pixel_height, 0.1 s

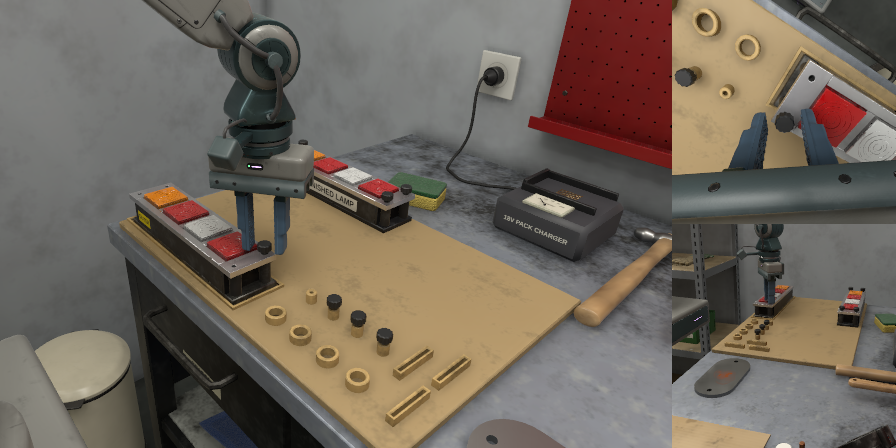R -71 335 568, 1 100 -1, -98 2 19, 30. Base. Camera 415, 2 48 88, 100 -5 0

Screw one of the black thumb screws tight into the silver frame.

R263240080500488500500 B500500500
